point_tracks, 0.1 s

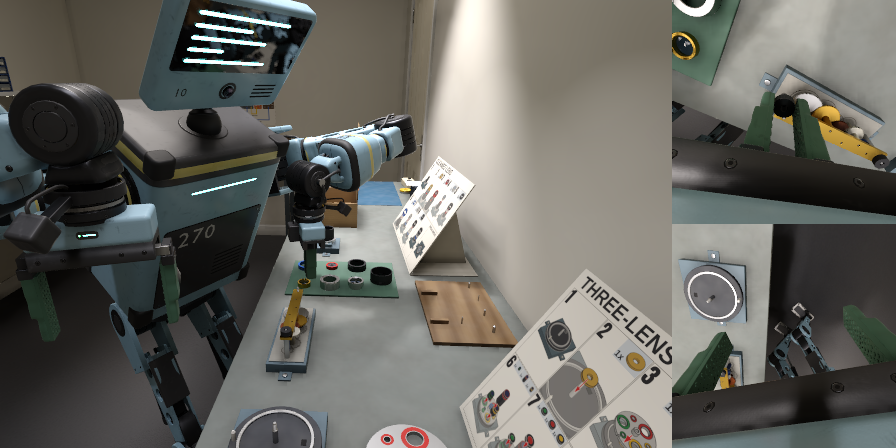R -243 103 433, -1 94 34, -96 9 -27, 110. L -57 103 883, 0 94 34, 24 33 -92, 20. Base. Camera 514, 1 -94 -34
0: (90.3, 213.0, 0.393)
1: (176.0, 308.2, 0.451)
2: (43.9, 326.6, 0.416)
10: (308.1, 218.3, 0.842)
11: (310.9, 273.2, 0.865)
12: (307.7, 265.5, 0.901)
base: (0.000, 0.000, 0.000)

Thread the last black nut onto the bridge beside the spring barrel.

0: (90.4, 213.0, 0.393)
1: (176.2, 308.2, 0.451)
2: (44.1, 326.7, 0.416)
10: (296.0, 223.5, 0.837)
11: (298.2, 276.6, 0.868)
12: (297.3, 272.5, 0.886)
